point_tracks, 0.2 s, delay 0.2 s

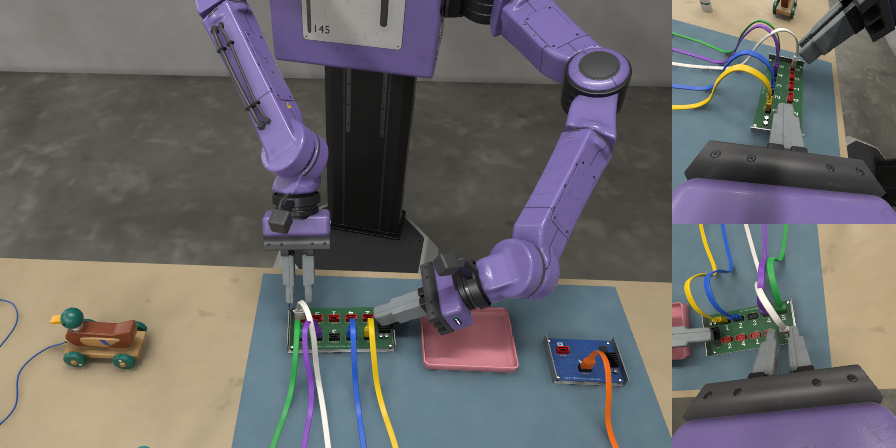R -55 102 834, 2 97 25, -100 2 -1, 17. L 73 135 831, -86 35 37, -1 -74 68, 0. Camera 1531, -1 -69 -72
0: (296.0, 213.4, 0.805)
1: (310.9, 291.2, 0.835)
2: (286.3, 291.6, 0.834)
10: (459.7, 288.8, 0.786)
11: (383.5, 308.1, 0.837)
12: (384.4, 319.5, 0.824)

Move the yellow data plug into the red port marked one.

0: (327.9, 202.7, 0.824)
1: (341.5, 281.1, 0.844)
2: (317.2, 281.6, 0.843)
10: (457.6, 294.4, 0.794)
11: (383.2, 313.9, 0.848)
12: (384.1, 325.2, 0.834)
